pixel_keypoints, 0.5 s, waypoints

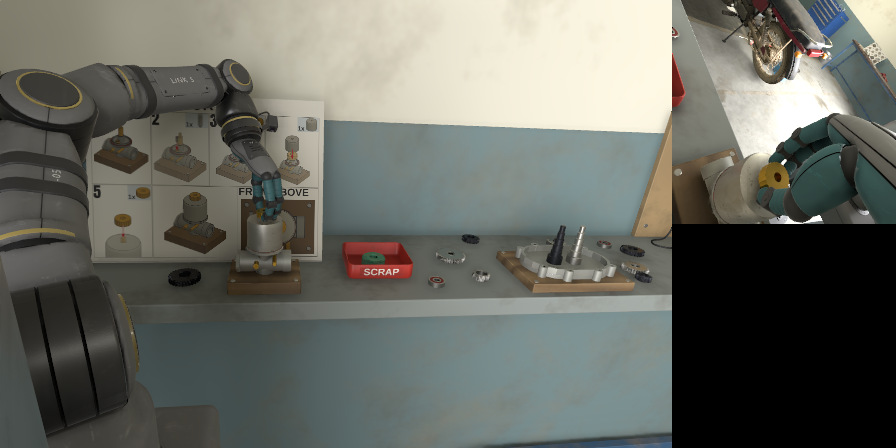R -117 -22 708, -5 93 36, 57 33 -75, 20, tips 13 23 104, 21 56 105, 5 56 105. Base. Camera 376, 6 -93 -36

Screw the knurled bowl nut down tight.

R428366498415473487442479511t500496500i500505500m500505500 B500500500
